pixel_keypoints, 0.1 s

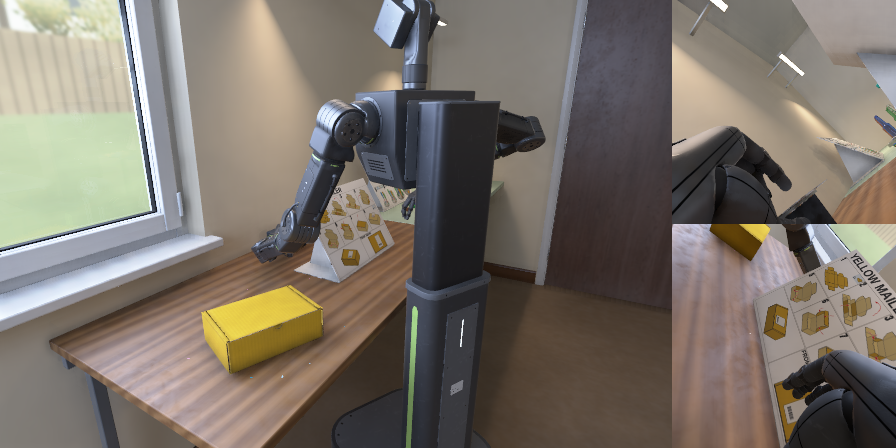R 305 -31 1440, 2 96 29, -96 10 -27, 80, tips 13 -7 104, 17 86 105, 3 86 105, -11 86 102, -24 85 87. L -156 40 1496, 34 24 91, -18 97 -19, 15, tips 13 -20 105, 13 -59 106, 5 -37 63, -9 -33 55, -18 -33 50. Base. Camera 552, -1 -96 -29

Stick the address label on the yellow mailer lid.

R582438500591484499569488501t500501500i500500500m499500500r500499500l500500501 L445502505459520504461507504t500500500i500500500m500500500r500500500l500500501 B500500500
